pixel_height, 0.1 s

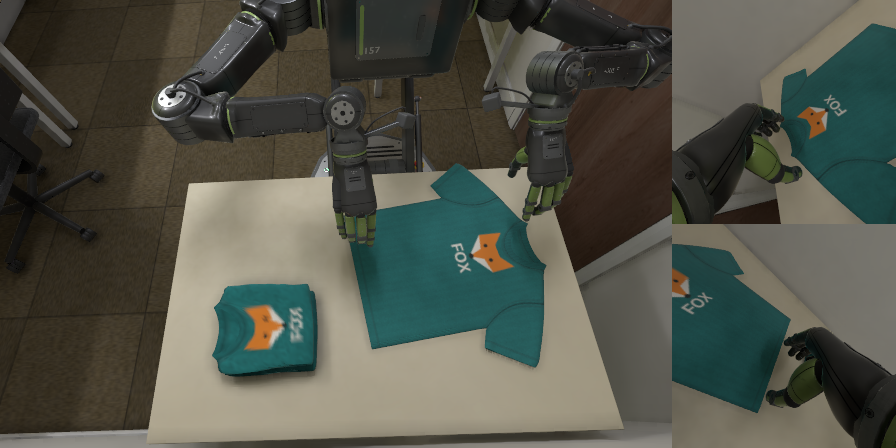R 23 674 342, 0 100 0, 13 0 -99, 76, tips 15 6 124, 21 103 125, 4 89 125, -12 88 122, -28 87 109. L 335 657 385, 1 100 1, -14 -1 99, 76, tips 15 -6 124, 21 -104 125, 4 -89 125, -12 -88 121, -28 -87 109. Base. Camera 780, -4 90 44, 100 4 0

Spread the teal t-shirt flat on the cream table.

R359221081500498499495t500504500i500500500m500495500r500495500l500495501 L513196089499498500495t500496500i500500500m500505500r500505500l500505501 B500500500
